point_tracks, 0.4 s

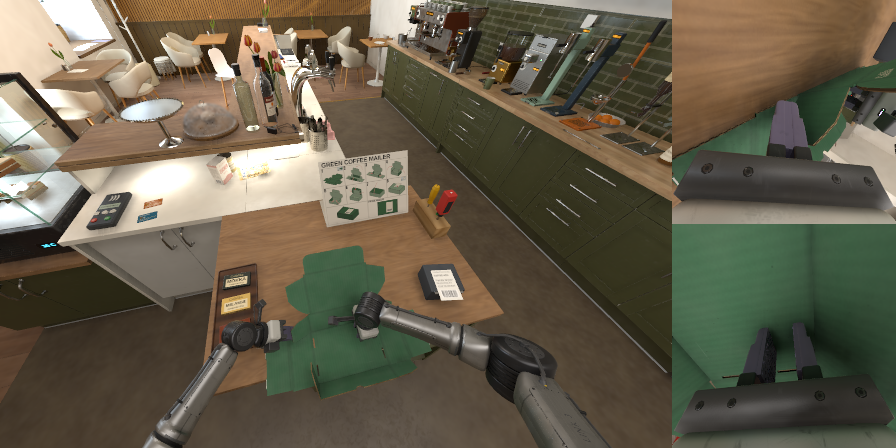R 84 354 753, -6 67 74, -24 -73 64, 22. L -146 356 730, 69 29 66, 68 -56 -47, 0. Base. Head -4 49. Camera 1715, 0 -66 -75
0: (366.0, 315.4, 0.664)
1: (362.0, 335.0, 0.739)
2: (358.2, 322.0, 0.766)
10: (256.2, 333.6, 0.651)
11: (292.0, 331.3, 0.725)
12: (288.4, 333.3, 0.735)
base: (0.000, 0.000, 0.000)
head: (-0.074, 0.848)

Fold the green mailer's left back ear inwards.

0: (366.5, 316.6, 0.667)
1: (362.3, 336.0, 0.742)
2: (358.4, 323.0, 0.769)
10: (274.4, 345.1, 0.610)
11: (305.0, 342.1, 0.699)
12: (300.1, 343.8, 0.705)
